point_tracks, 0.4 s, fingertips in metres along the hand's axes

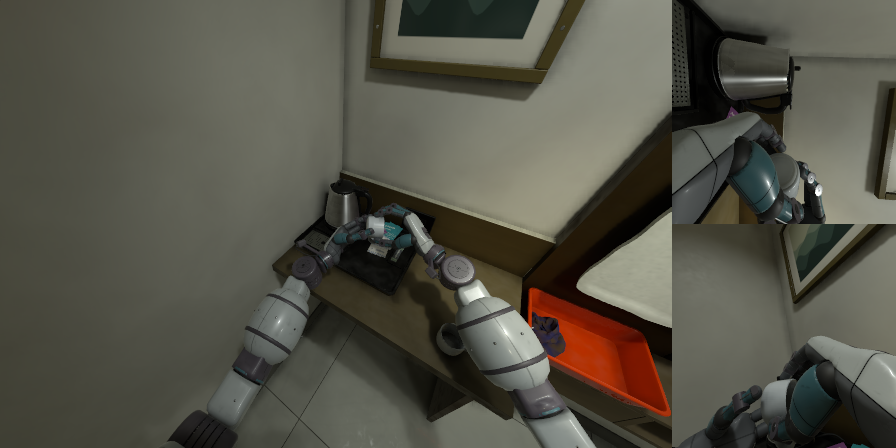R 142 9 728, -80 -3 60, 9 -99 7, 63, tips 21 15 153, 30 95 155, 6 101 155. L 108 6 743, 87 -39 -30, -14 38 -91, 83, tips 22 -6 153, 30 -110 155, 6 -109 154. Base. Head 2 42. Camera 1471, 0 -74 -67
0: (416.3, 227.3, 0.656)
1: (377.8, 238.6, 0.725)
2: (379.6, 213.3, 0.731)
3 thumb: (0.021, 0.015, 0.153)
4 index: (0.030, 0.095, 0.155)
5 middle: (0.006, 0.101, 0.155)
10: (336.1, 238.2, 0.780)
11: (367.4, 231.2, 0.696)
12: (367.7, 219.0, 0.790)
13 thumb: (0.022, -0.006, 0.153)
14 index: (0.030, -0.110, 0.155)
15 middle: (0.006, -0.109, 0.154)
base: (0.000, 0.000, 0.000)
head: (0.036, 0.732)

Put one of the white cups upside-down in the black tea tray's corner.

0: (416.4, 227.2, 0.656)
1: (377.9, 236.2, 0.725)
2: (379.5, 215.5, 0.730)
3 thumb: (0.024, 0.030, 0.152)
4 index: (0.030, 0.087, 0.154)
5 middle: (0.006, 0.096, 0.153)
10: (336.1, 238.2, 0.780)
11: (367.3, 230.4, 0.702)
12: (367.6, 219.6, 0.785)
13 thumb: (0.022, -0.012, 0.153)
14 index: (0.030, -0.103, 0.155)
15 middle: (0.006, -0.104, 0.154)
